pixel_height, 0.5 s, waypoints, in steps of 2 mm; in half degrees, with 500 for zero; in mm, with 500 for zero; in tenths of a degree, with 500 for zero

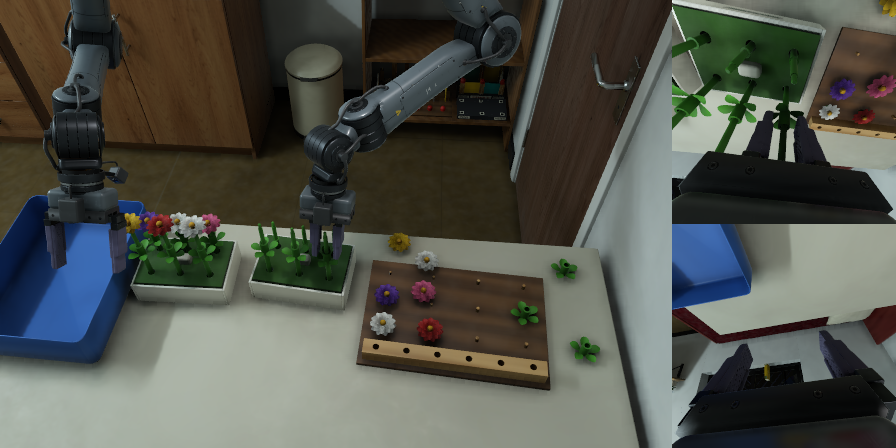R -445 746 574, -7 82 -57, 99 0 -12, 94. L -61 876 688, -7 94 -33, 97 0 -22, 31. Base. Camera 1787, -4 76 65, 100 5 0

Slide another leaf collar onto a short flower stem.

L335223475500492500500
